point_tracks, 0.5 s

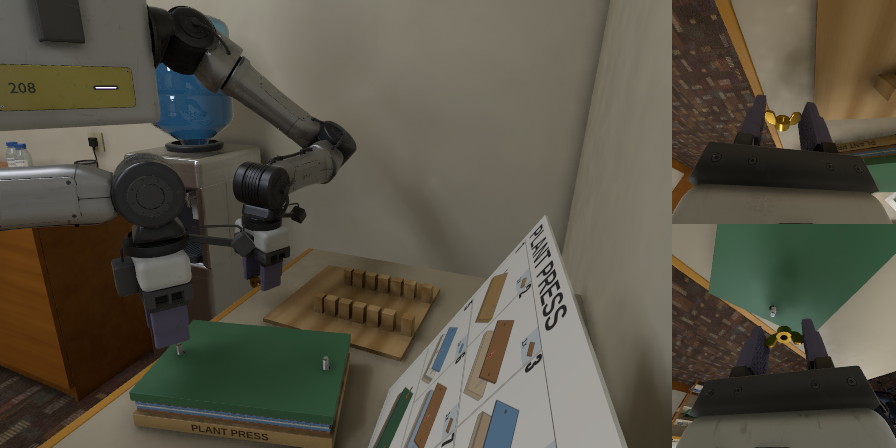R -210 125 526, -1 95 32, 54 27 -80, 42. L -135 95 773, -6 93 37, 70 31 -64, 42. Base. Camera 392, 0 -95 -32
0: (153.6, 232.4, 0.487)
1: (160.9, 311.9, 0.551)
2: (171.8, 335.2, 0.501)
10: (261.0, 213.9, 0.728)
11: (271.3, 281.9, 0.753)
12: (251.3, 268.7, 0.793)
base: (0.000, 0.000, 0.000)

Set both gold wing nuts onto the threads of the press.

0: (161.5, 228.8, 0.505)
1: (162.0, 310.3, 0.558)
2: (185.1, 323.9, 0.527)
10: (261.2, 213.9, 0.729)
11: (269.9, 280.8, 0.756)
12: (253.0, 269.7, 0.790)
